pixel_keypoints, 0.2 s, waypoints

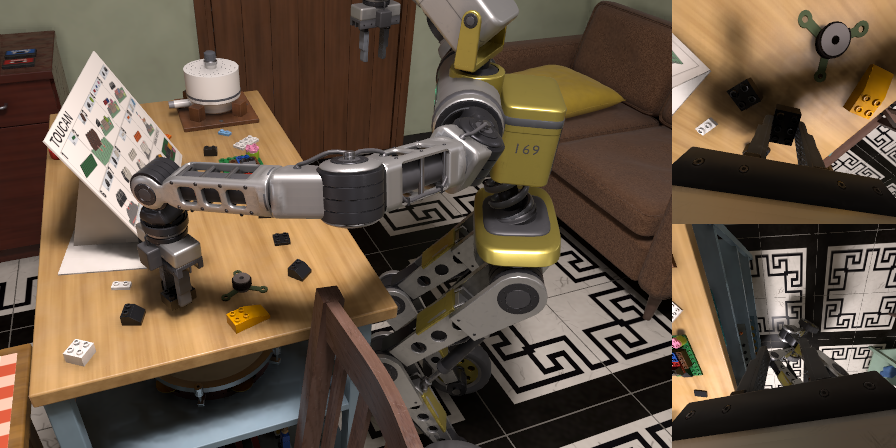R 91 -414 1436, -2 82 57, 86 -28 43, 42. L -261 112 967, -2 82 58, 71 42 -57, 31. Base. Camera 1509, 2 -82 -57

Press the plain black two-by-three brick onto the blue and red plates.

R539171500 L348441565365534567349522554 B500500500
